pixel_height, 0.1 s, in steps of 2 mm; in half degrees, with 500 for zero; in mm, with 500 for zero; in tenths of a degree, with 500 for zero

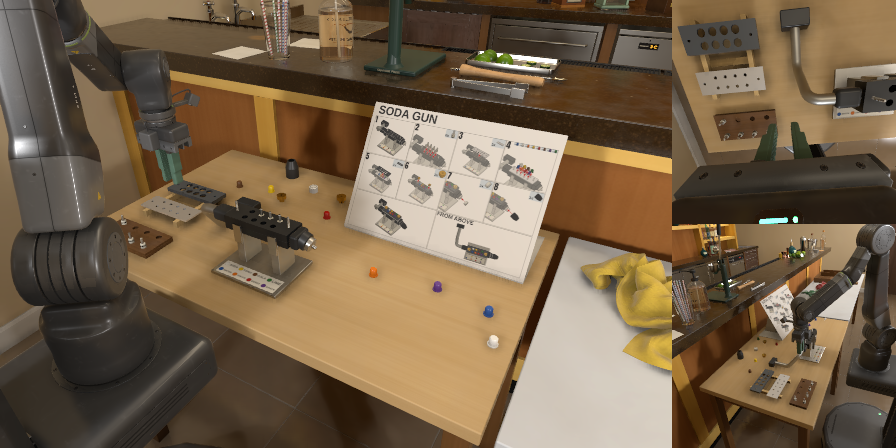R -360 468 937, 1 100 0, 85 -1 -52, 19. Base. Camera 1416, -1 54 84, 100 2 0

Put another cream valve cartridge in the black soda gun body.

R150172473500500501500 B500500500
